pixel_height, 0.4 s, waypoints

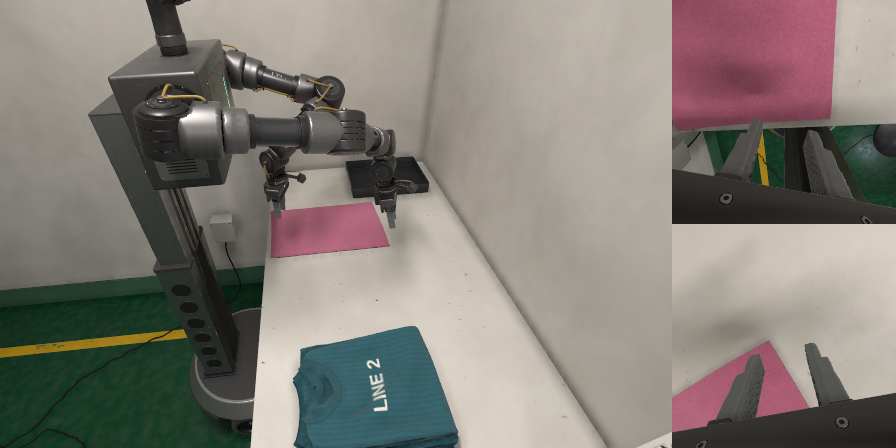R 173 723 941, 20 98 -3, -18 0 -98, 41. L -220 722 1011, -3 100 0, -17 0 -99, 41. Base. Camera 875, -2 61 79, 100 3 0

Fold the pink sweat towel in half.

R391219152 L279210154 B500500564
